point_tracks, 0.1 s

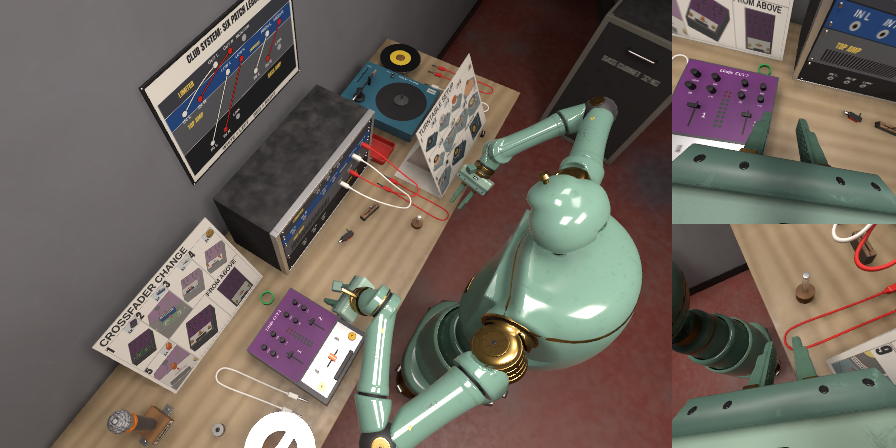R 409 -74 1417, -48 75 45, -70 -64 31, 24. L -7 192 1141, -55 3 84, 55 -74 39, 36. Base. Camera 1298, 0 -46 -89
0: (478.6, 172.7, 1.363)
1: (461.1, 205.3, 1.410)
2: (450.9, 197.2, 1.424)
10: (358.4, 298.9, 1.041)
11: (337.9, 285.5, 1.152)
12: (326.6, 302.0, 1.130)
base: (0.000, 0.000, 0.000)

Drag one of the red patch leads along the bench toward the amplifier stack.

0: (476.8, 174.9, 1.367)
1: (459.2, 207.2, 1.414)
2: (449.6, 199.7, 1.427)
10: (358.4, 299.0, 1.041)
11: (337.9, 285.5, 1.152)
12: (326.6, 302.0, 1.130)
